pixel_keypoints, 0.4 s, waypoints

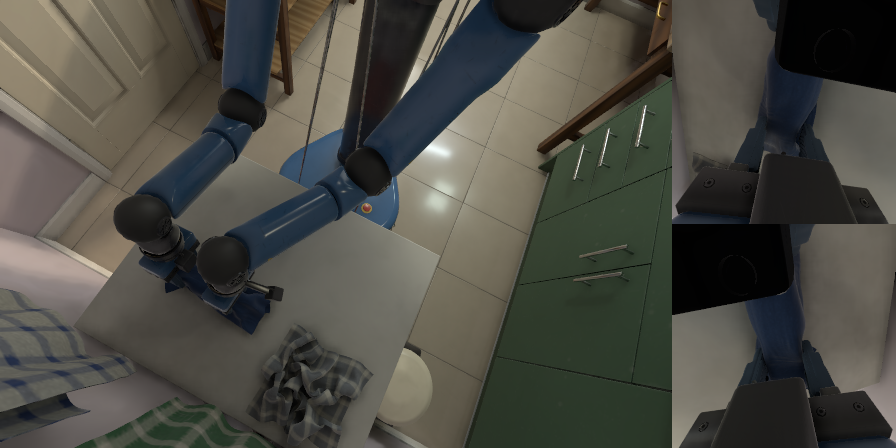R -327 103 666, -13 50 86, -41 76 -50, 44. L -222 157 659, -22 45 86, 42 -76 50, 43. Base. Camera 1521, 8 -30 -95

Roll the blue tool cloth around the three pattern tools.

R329538495356557493339590498 L391588496402594494387629499 B501500500
